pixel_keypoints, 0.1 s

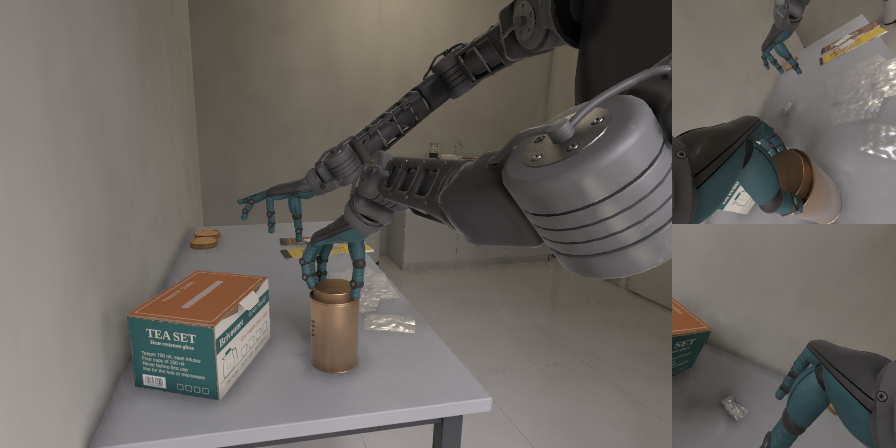R -148 10 1039, -35 90 27, -93 -36 2, 88, tips 16 -21 120, 18 46 124, 4 120 123, -17 145 98. L 1 106 774, -5 97 23, 74 19 -64, 64, tips 14 -5 124, 20 -83 125, 4 -85 125, -12 -80 121. Base. Camera 431, 0 -97 -24

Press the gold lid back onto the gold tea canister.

R452434500459518500413491500t500500500i499502501m500500500r500501498 L503503502515612507486595495t506443483i500529494m501517496r500508499 B500500500
